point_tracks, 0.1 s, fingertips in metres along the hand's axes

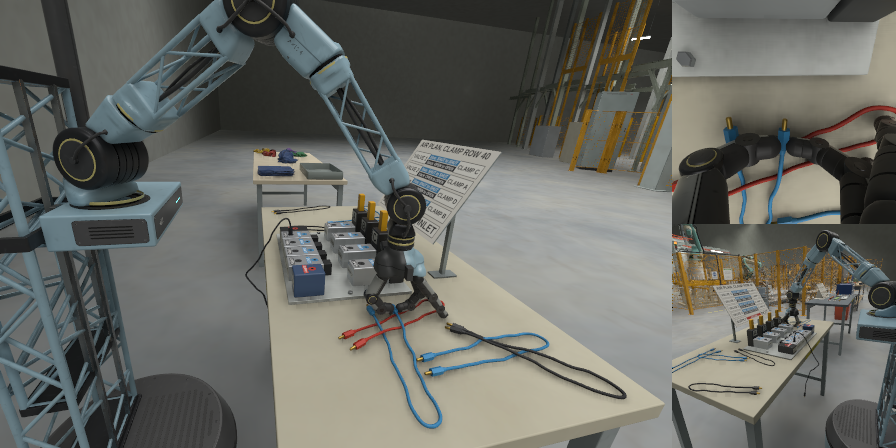R 145 215 760, -1 94 33, 98 -5 17, 5, tips 0 -16 156, 30 114 165, 0 12 158, -30 112 167. Base. Camera 1309, 5 -94 -32
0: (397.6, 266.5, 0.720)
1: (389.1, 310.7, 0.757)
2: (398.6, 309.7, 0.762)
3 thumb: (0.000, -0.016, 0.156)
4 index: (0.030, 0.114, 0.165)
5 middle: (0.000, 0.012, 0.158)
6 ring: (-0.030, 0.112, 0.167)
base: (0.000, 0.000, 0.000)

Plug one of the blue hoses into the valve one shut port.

0: (397.7, 267.2, 0.720)
1: (390.1, 311.3, 0.758)
2: (397.8, 310.4, 0.761)
3 thumb: (0.000, 0.000, 0.146)
4 index: (0.030, 0.106, 0.170)
5 middle: (0.000, -0.014, 0.141)
6 ring: (-0.030, 0.107, 0.170)
